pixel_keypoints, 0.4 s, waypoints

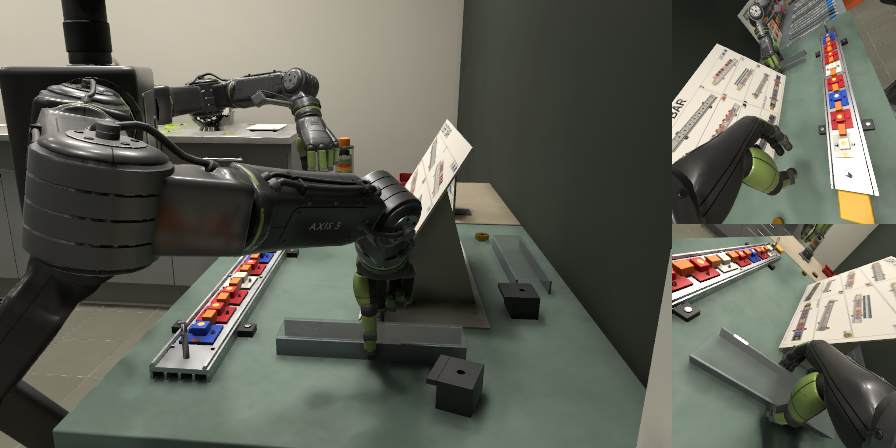R 48 143 734, 1 96 27, 12 -27 96, 57, tips 15 9 124, 24 80 126, 6 81 125, -10 40 66, -21 39 59. L -53 -90 1162, 0 96 30, -39 -27 88, 26, tips 15 -27 124, 24 -67 126, 6 -68 125, -10 -40 66, -22 -39 60. Base. Camera 368, 0 -96 -28

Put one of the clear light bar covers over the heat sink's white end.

R536530500533671512536642489t501516499i499494500m500493499r500500496l500500497 L474352500470433502479439498t500500500i500499500m500500500r500500500l500500500 B500500500
